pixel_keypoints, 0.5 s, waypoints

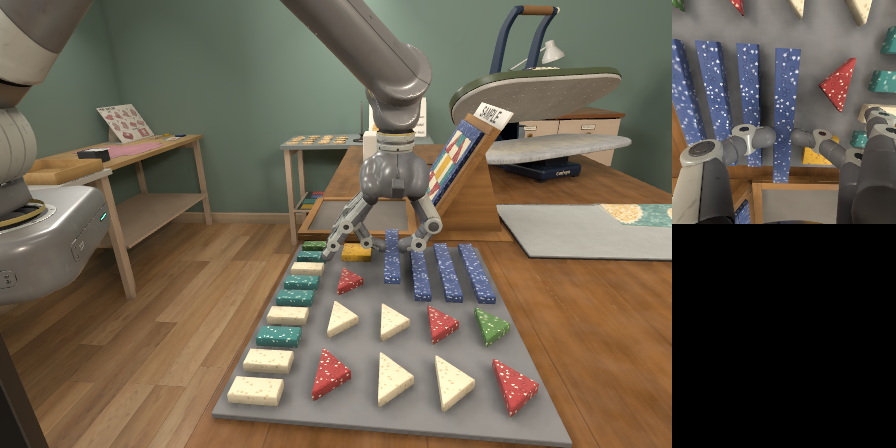R 98 44 684, 2 93 36, -99 -3 13, 18, tips 0 -22 158, 30 110 169, 0 19 160, -30 109 168. Base. Camera 340, -4 -93 -36

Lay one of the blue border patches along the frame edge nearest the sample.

R554401611558492605547492602t500502499i500498501m500496498r500499501 B500500500
